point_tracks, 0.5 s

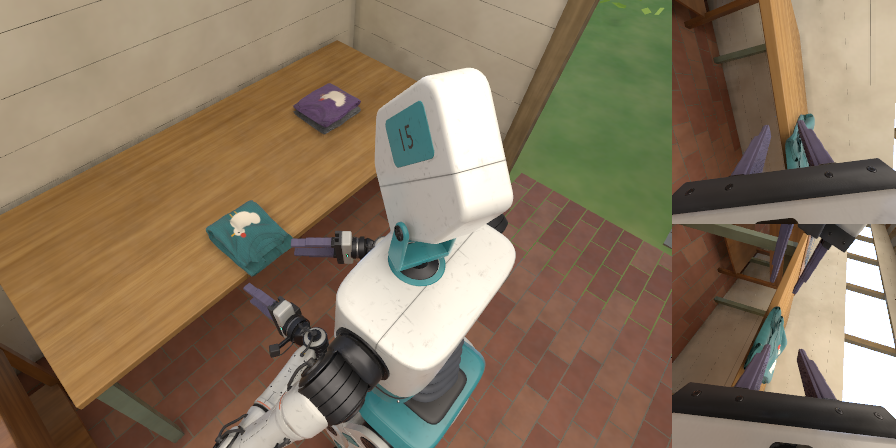R -117 70 1198, -100 0 10, -9 -50 -86, 50. L -240 203 1154, -74 -37 56, -15 -72 -68, 50. Base. Camera 1053, 2 -61 -79
0: (336.0, 246.9, 1.186)
1: (297.9, 251.6, 1.228)
2: (293.9, 241.2, 1.168)
10: (279.0, 314.6, 1.086)
11: (247.8, 286.2, 1.130)
12: (255.1, 300.9, 1.177)
base: (0.000, 0.000, 0.000)

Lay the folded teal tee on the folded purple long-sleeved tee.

0: (340.7, 252.3, 1.223)
1: (307.1, 254.1, 1.288)
2: (302.7, 239.0, 1.241)
10: (279.0, 314.6, 1.086)
11: (247.8, 286.1, 1.130)
12: (255.0, 300.9, 1.178)
